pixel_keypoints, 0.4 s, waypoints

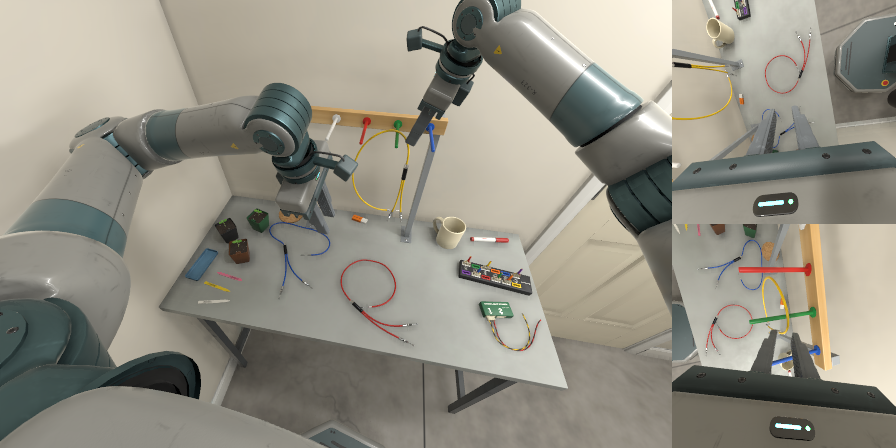R 183 -208 642, -13 37 92, 46 -80 39, 27. L -22 -8 576, 20 48 86, -28 86 -42, 30. Camera 815, 0 -67 -74

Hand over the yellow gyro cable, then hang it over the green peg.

R615305330578393352590360369 L472443501
